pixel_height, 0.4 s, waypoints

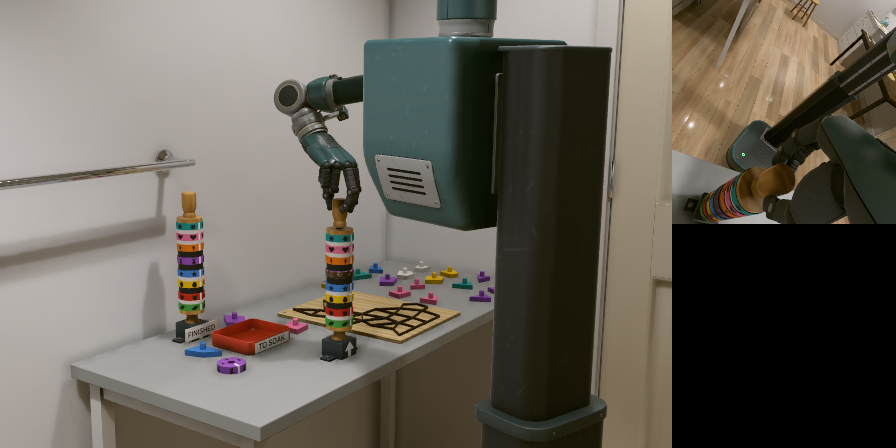R 7 257 1592, 1 100 0, 67 -1 -75, 27, tips 16 24 125, 24 67 126, 7 67 125, -10 43 56, -22 42 51. Base. Camera 557, 0 18 98, 100 0 0

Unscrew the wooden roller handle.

R339204299502609500507t500497500i500505500m500504501r500499502l500500503 B500500500
